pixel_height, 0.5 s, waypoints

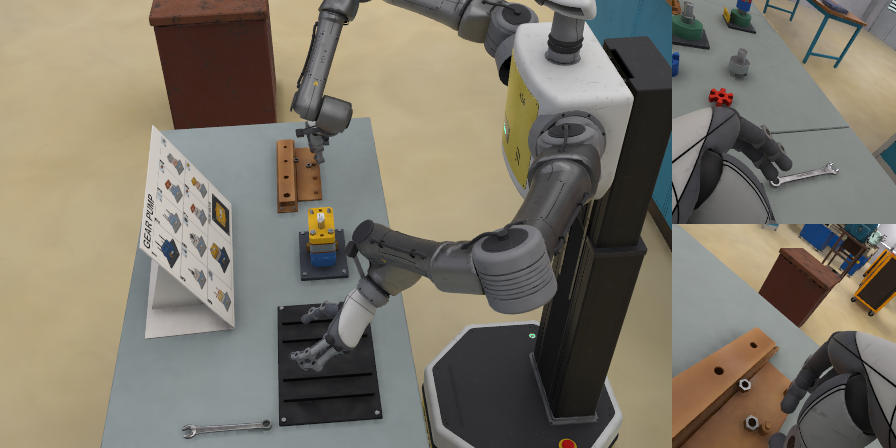R -95 1233 1670, -6 100 3, -28 -5 96, 9, tips 17 33 122, 19 69 123, 7 47 80, -11 43 71. L -98 1122 950, -78 59 23, 13 -21 97, 68, tips 12 -9 134, 26 -93 135, 7 -93 135, -11 -44 71. Base. Camera 1279, -2 66 75, 100 3 0

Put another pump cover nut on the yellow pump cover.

R308164012500500500499t500500499m500500500r500500500 L302336157500500500501t500500500i500500500m500499500r500500499 B500500500
